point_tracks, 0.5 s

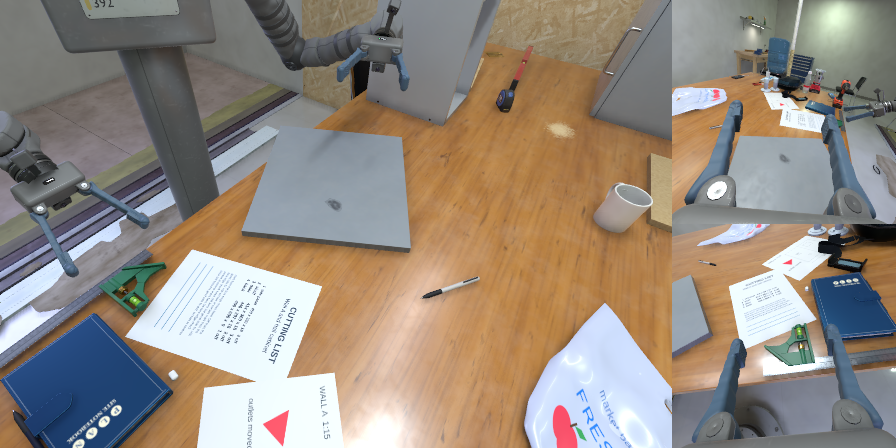R -411 37 628, 67 73 11, -54 59 -60, 124. L 79 -316 744, -22 75 -63, -98 -19 11, 124. Camera 600, 5 -69 -73
0: (58.4, 194.3, 0.615)
1: (143.2, 220.2, 0.671)
2: (68.7, 269.8, 0.584)
10: (379.1, 52.2, 0.820)
11: (338.9, 72.0, 0.753)
12: (404.9, 81.2, 0.736)

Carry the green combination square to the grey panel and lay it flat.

0: (72.7, 208.4, 0.623)
1: (155.1, 233.4, 0.682)
2: (83.7, 283.8, 0.596)
